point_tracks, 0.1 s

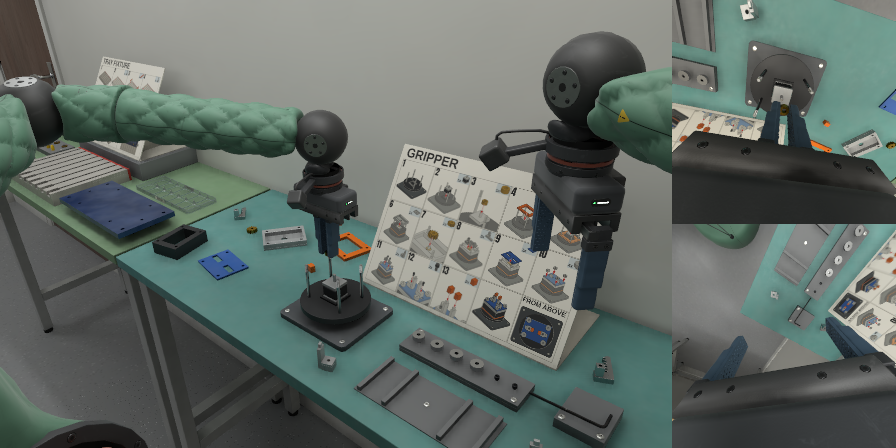R 253 48 606, 5 89 46, -3 -46 89, 110. L -14 43 970, 5 89 46, -73 -28 62, 12. Camera 1487, -5 -89 -46
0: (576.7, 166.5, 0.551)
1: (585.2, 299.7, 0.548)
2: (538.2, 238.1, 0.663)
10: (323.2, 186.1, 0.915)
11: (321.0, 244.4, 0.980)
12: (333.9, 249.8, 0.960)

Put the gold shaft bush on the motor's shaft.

0: (576.5, 166.4, 0.551)
1: (585.1, 299.6, 0.548)
2: (538.2, 238.0, 0.664)
10: (327.7, 190.9, 0.923)
11: (327.6, 249.2, 0.985)
12: (335.8, 252.7, 0.972)
